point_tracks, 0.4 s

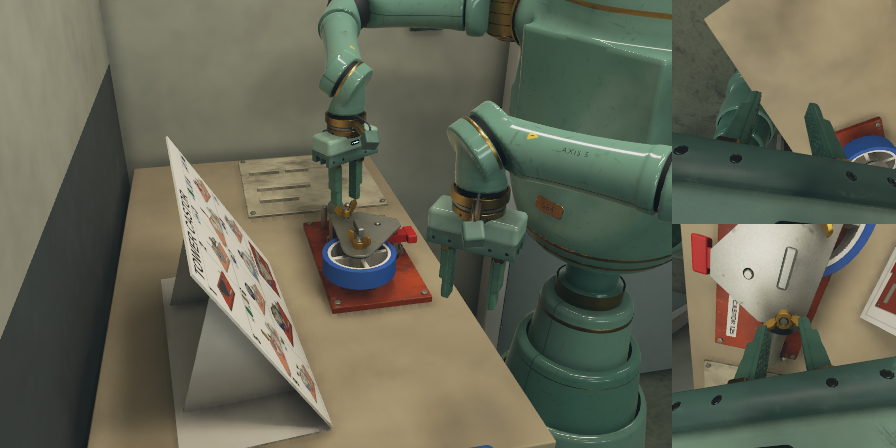R 17 -52 1162, 0 88 48, -76 31 -57, 32. L 173 89 847, 1 88 48, -88 -22 42, 49. Base. Camera 625, 0 -88 -47
0: (344.6, 130.0, 1.105)
1: (355.3, 189.7, 1.176)
2: (333.3, 198.0, 1.147)
10: (477.3, 209.3, 0.789)
11: (443.1, 284.5, 0.861)
12: (494.5, 298.6, 0.832)
base: (0.000, 0.000, 0.000)

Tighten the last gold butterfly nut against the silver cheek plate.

0: (345.1, 129.9, 1.104)
1: (344.1, 187.5, 1.184)
2: (345.4, 200.2, 1.139)
10: (477.3, 209.2, 0.789)
11: (443.0, 284.4, 0.861)
12: (494.5, 298.5, 0.832)
